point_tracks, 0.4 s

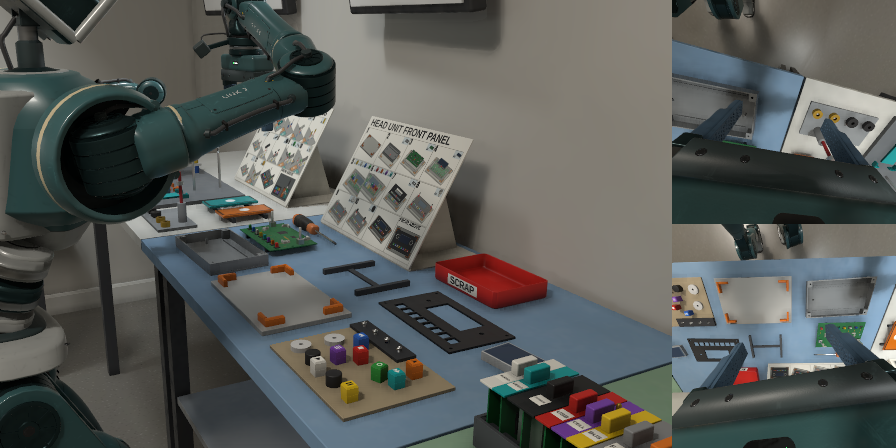R -162 -192 1350, 0 96 27, -63 -21 75, 110. L -411 -94 1672, 0 96 27, -48 -24 84, 110. Base. Camera 507, 0 -96 -27
0: (245.7, 54.0, 1.317)
1: (267.6, 123.8, 1.301)
2: (229.8, 116.5, 1.398)
10: (153.6, 130.4, 1.639)
11: (149.4, 176.9, 1.727)
12: (165.0, 187.8, 1.617)
base: (0.000, 0.000, 0.000)

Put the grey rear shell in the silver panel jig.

0: (250.8, 60.0, 1.306)
1: (273.0, 130.5, 1.290)
2: (234.5, 122.7, 1.387)
10: (161.0, 134.8, 1.640)
11: (158.8, 182.8, 1.711)
12: (169.9, 190.5, 1.635)
